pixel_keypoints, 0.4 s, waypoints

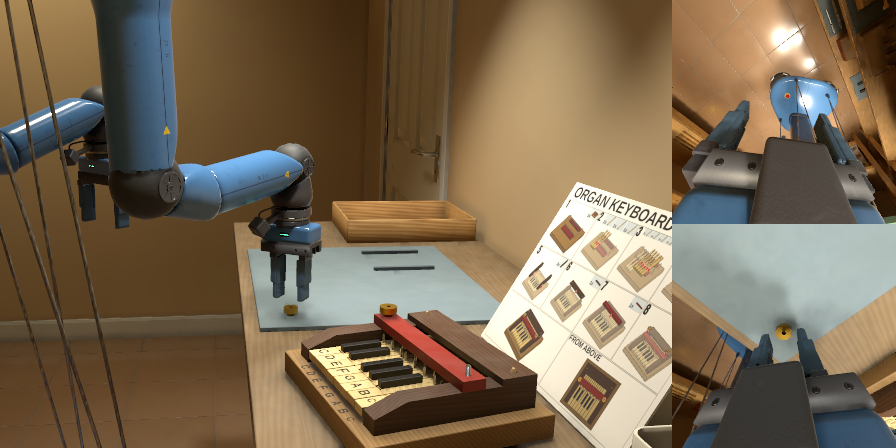R -79 119 1309, -2 98 21, 92 10 -39, 37. L -461 -11 1484, -2 98 21, 82 14 -56, 94. Base. Camera 1300, 2 -98 -21

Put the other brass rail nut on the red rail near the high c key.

R455523504440617504469624504 L267401500 B500500500
